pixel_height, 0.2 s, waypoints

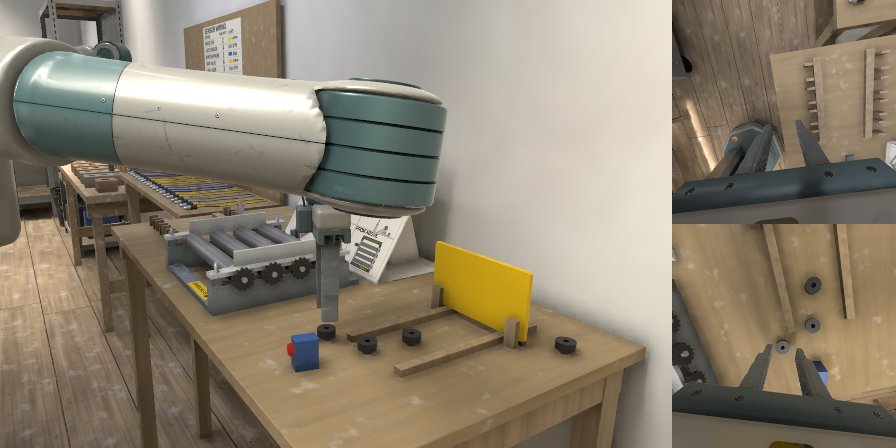R -12 321 761, 0 100 0, 17 0 -99, 43. L -533 181 1324, 0 100 0, 85 0 52, 43. Base. Camera 375, 0 24 97, 100 -1 0

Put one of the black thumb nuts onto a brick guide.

R325307051500507500500 L122164194 B500500500
